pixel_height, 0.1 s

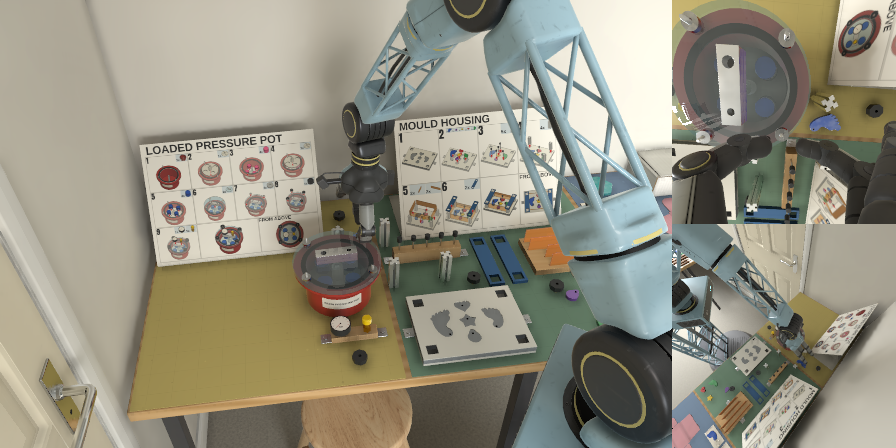R 21 839 1000, -7 100 -1, -13 0 99, 28, tips 0 -27 158, 30 125 157, 0 25 160, -30 122 159. Camera 974, -3 64 77, 100 4 0

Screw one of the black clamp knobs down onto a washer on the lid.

R360216169500500500500t500500500i500499500m500500500r500503497
